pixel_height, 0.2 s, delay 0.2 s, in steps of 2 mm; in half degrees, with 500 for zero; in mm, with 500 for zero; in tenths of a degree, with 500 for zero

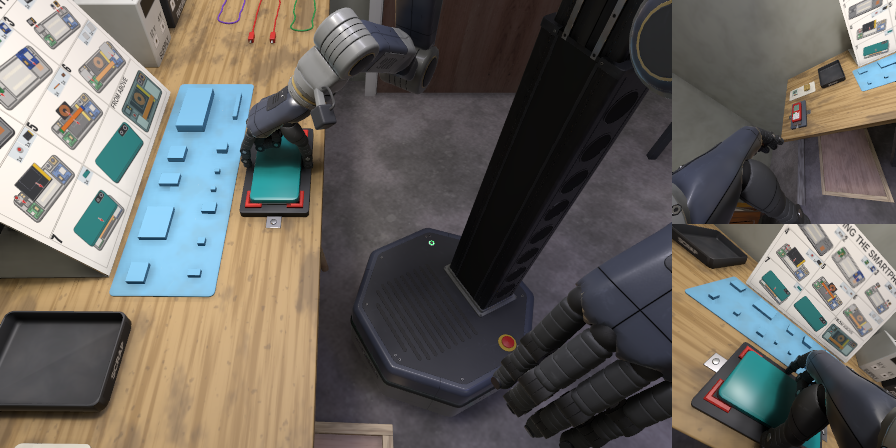R -102 545 530, 0 100 0, -100 0 2, 60, tips 15 -4 124, 14 97 125, 6 44 64, -10 42 57, -22 41 52. L 167 304 117, 0 100 0, 89 0 45, 96, tips 15 12 123, 21 -106 124, 4 -106 125, -13 -107 122, -28 -104 102. Base. Camera 1420, -1 81 59, 100 1 0

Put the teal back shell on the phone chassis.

R276161438500500500499t500501501i500500501m500499510r500498507l501498506 L578344558500500500500 B500500500
